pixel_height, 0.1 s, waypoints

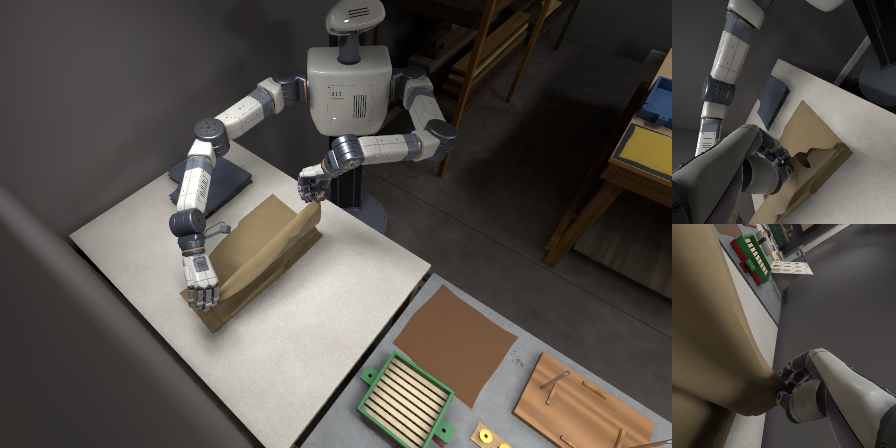R -378 933 446, -23 88 -41, 63 -19 -75, 1, tips 18 46 120, 25 63 126, 4 61 125, -12 56 122, -28 56 109. L -76 823 727, -17 94 -31, 70 -10 -71, 0, tips 19 -47 122, 22 -61 127, 4 -52 124, -13 -49 122, -28 -51 109. Base. Camera 1061, -1 80 61, 100 2 0

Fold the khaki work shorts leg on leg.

R204300133500500500499t501524486i495478491m501489495r499501500l500500500 L315196246499500499500t498489495i498517494m500502499r500499500l500499500 B500500500
